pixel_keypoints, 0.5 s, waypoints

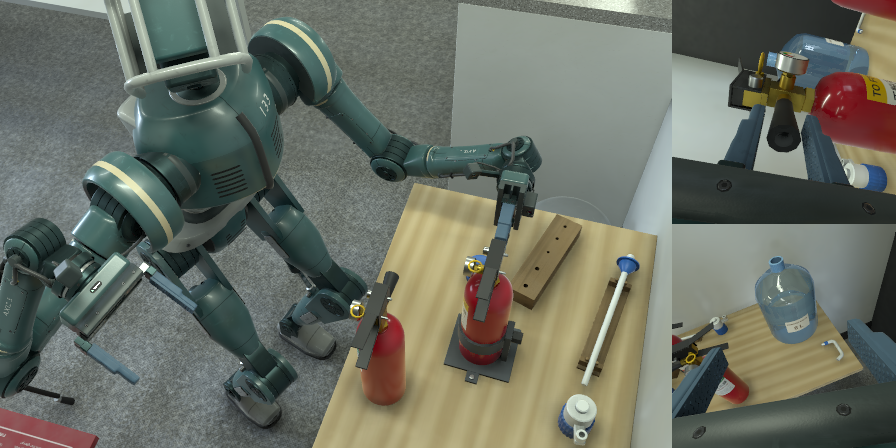R -237 155 958, 80 60 1, -53 72 -45, 110. L 289 31 1255, -32 78 -54, 10 60 80, 35. Base. Camera 1321, -9 -60 -80

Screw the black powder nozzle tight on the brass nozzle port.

R253591500 L675449500649528497676521503
